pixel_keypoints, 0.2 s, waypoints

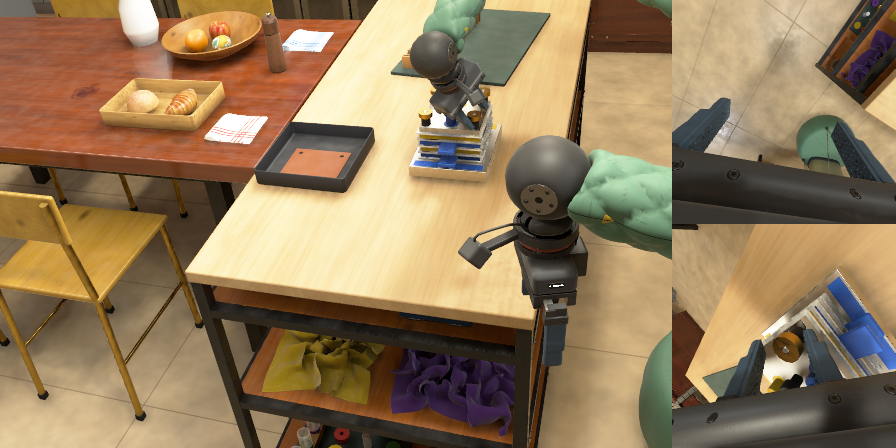R 290 -229 1548, 52 42 74, -58 81 -6, 42. L 249 116 903, 13 79 60, 0 -61 79, 110. Base. Camera 927, -13 -79 -60

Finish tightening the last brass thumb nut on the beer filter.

R613287499644319499629351499 L706527500 B500500500
